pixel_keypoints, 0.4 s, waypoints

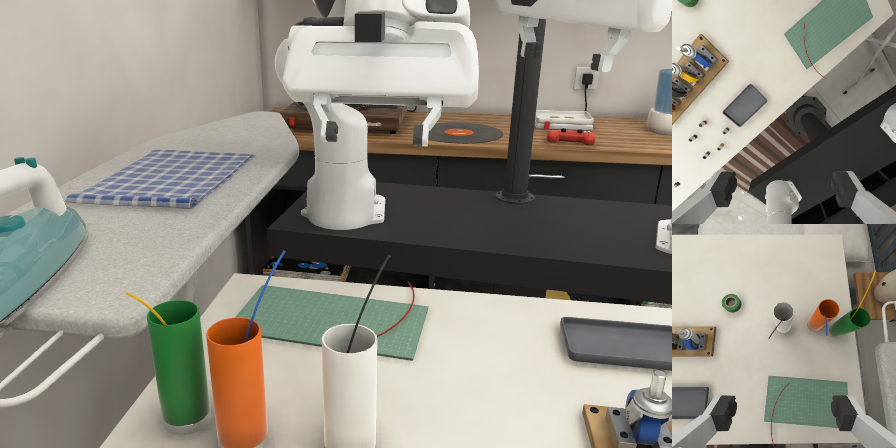R 40 -96 624, -10 98 -17, -98 -7 19, 80. L 263 -196 699, -7 92 39, -59 -35 72, 80. Camera 1233, -1 -93 -38

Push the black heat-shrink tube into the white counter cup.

done
